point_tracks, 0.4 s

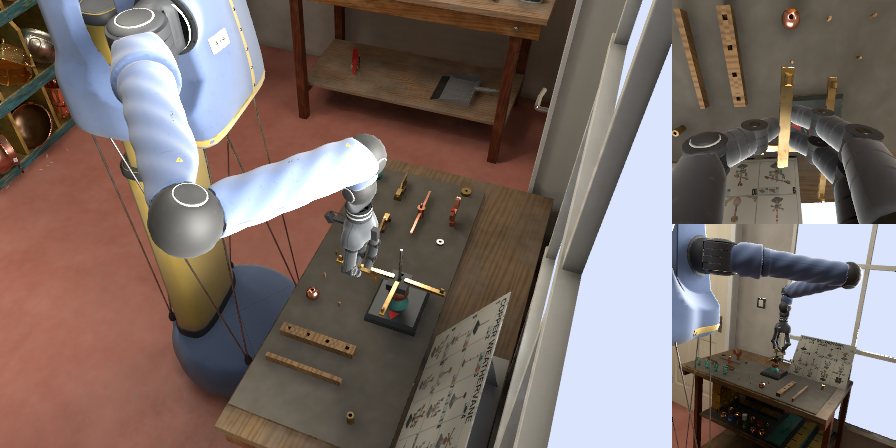R 56 104 1550, 3 70 72, 49 -63 60, 6, tips 0 -14 176, 15 14 178, -15 14 178. Base. Camera 1413, -3 -70 -72
0: (358.1, 231.9, 1.464)
1: (355.7, 269.3, 1.542)
2: (360.7, 262.2, 1.558)
3: (0.000, -0.014, 0.176)
4: (0.015, 0.014, 0.178)
5: (-0.015, 0.014, 0.178)
base: (0.000, 0.000, 0.000)

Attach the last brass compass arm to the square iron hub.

0: (381.6, 204.2, 1.454)
1: (377.6, 241.6, 1.536)
2: (385.0, 238.9, 1.541)
3: (0.000, 0.008, 0.165)
4: (0.015, -0.006, 0.169)
5: (-0.015, -0.002, 0.170)
